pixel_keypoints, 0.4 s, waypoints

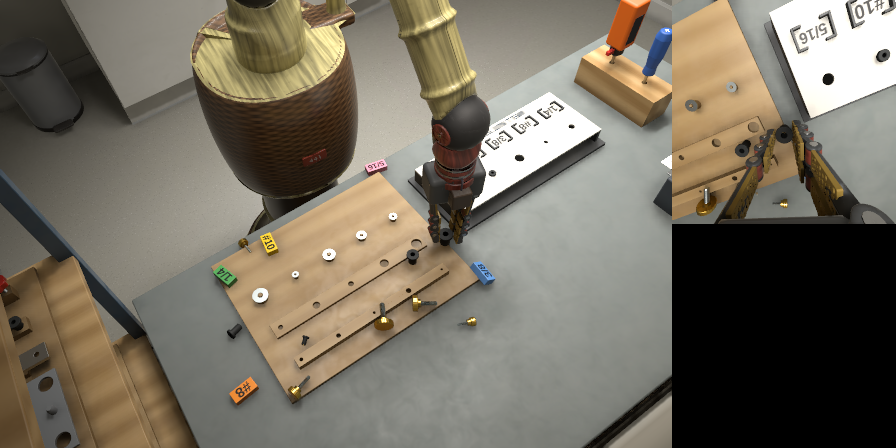R 204 12 1002, 9 57 81, 98 -22 5, 27. Base. Camera 891, -9 -57 -81

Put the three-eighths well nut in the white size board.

R616436484599502486620495486 B500500500
